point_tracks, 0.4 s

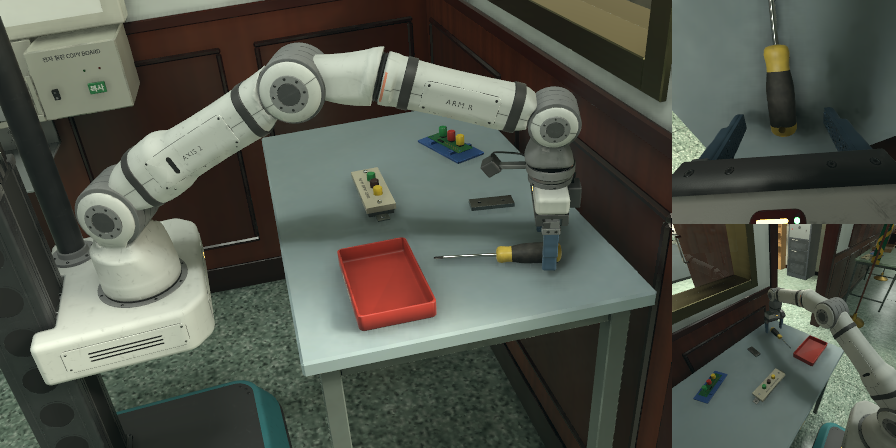R 337 30 1079, 13 81 57, 16 -58 80, 90. Base. Camera 1414, -12 -85 -51
0: (548.7, 178.5, 1.010)
1: (548.6, 263.8, 1.035)
2: (542.1, 221.9, 1.123)
base: (0.000, 0.000, 0.000)

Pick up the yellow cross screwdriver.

0: (548.3, 187.3, 1.018)
1: (547.0, 264.0, 1.058)
2: (542.9, 236.4, 1.115)
